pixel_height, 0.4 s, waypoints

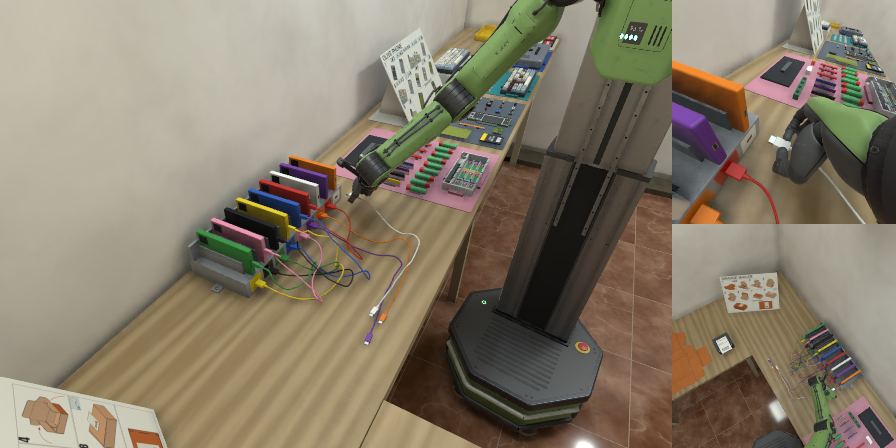R 36 750 1049, -38 92 13, 42 5 91, 4, tips 19 32 107, 19 59 108, 7 45 63, -10 43 56. Base. Camera 789, -2 63 78, 100 2 0

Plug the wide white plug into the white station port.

R346201021497500498496t500511495i502490494m500500500r500500500 B500500500
